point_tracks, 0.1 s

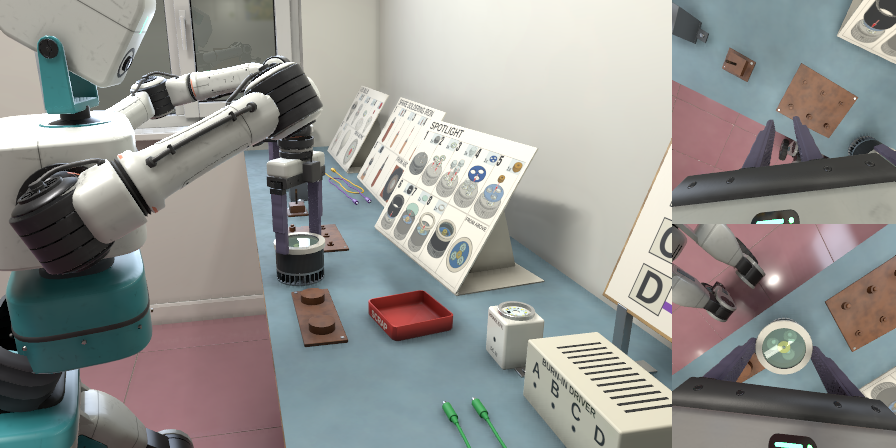R -72 29 1150, 2 95 31, 53 -27 80, 101. L -127 -105 1402, 2 95 31, 73 20 -65, 34. Base. Camera 1243, -2 -95 -31
0: (296.3, 178.8, 1.113)
1: (280.0, 247.2, 1.101)
2: (315.5, 229.3, 1.199)
10: (279.7, 129.7, 1.365)
11: (289.9, 181.1, 1.384)
12: (274.8, 177.8, 1.420)
base: (0.000, 0.000, 0.000)

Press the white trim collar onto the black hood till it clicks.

0: (296.2, 181.9, 1.115)
1: (282.0, 249.3, 1.108)
2: (313.9, 232.9, 1.196)
10: (279.8, 129.8, 1.365)
11: (290.0, 181.2, 1.384)
12: (274.8, 177.9, 1.420)
